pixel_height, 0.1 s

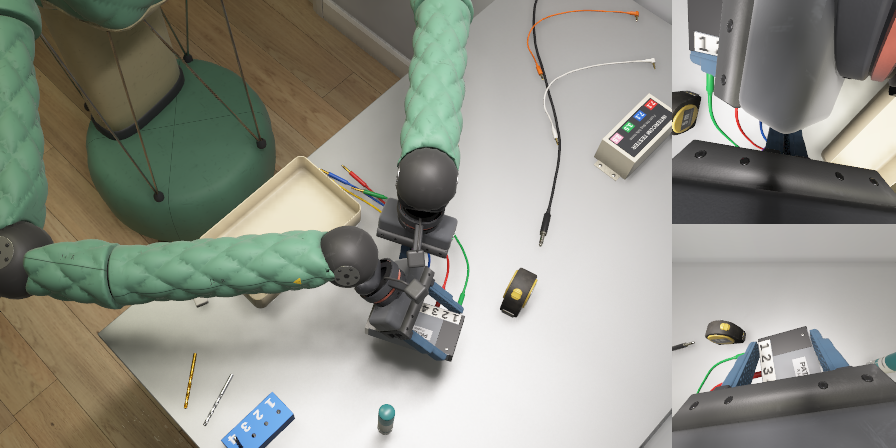R 136 1179 421, 71 64 -31, -39 -1 -92, 70. L 87 1190 538, -7 98 -17, -93 0 36, 4. Camera 1289, -2 89 46, 100 3 0

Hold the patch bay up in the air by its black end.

R445325109502503500489 L407265103497500500497
